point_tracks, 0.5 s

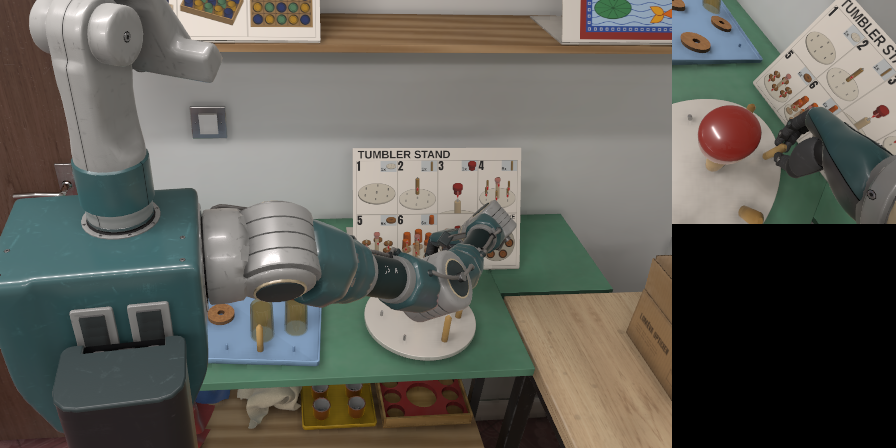R 233 108 1426, -8 83 55, -49 -52 70, 6, tips 15 35 124, 23 57 125, 7 54 125, -10 43 56, -22 42 51. Base. Camera 1867, 4 -83 -56
0: (447.0, 227.1, 1.360)
1: (440.7, 273.8, 1.417)
2: (434.0, 267.3, 1.435)
3: (0.015, 0.035, 0.124)
4: (0.023, 0.057, 0.125)
5: (0.007, 0.054, 0.125)
6: (-0.010, 0.043, 0.056)
7: (-0.022, 0.042, 0.051)
base: (0.000, 0.000, 0.000)

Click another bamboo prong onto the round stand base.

0: (446.1, 231.3, 1.365)
1: (439.2, 277.0, 1.424)
2: (433.9, 271.9, 1.439)
3: (0.016, 0.046, 0.120)
4: (0.022, 0.051, 0.123)
5: (0.006, 0.050, 0.123)
7: (-0.021, 0.041, 0.051)
